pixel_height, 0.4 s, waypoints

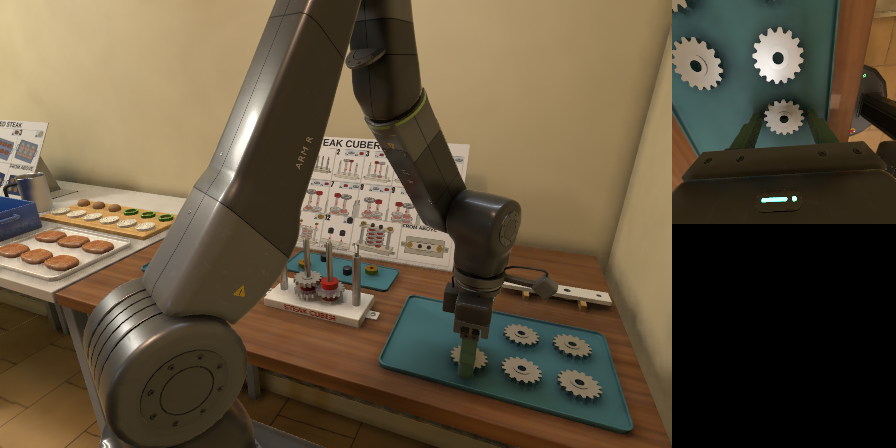R 204 425 512, 0 100 0, -39 0 -92, 66. Base. Camera 443, 0 37 93, 100 1 0

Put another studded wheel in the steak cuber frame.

R468350023500500500477 B500500500
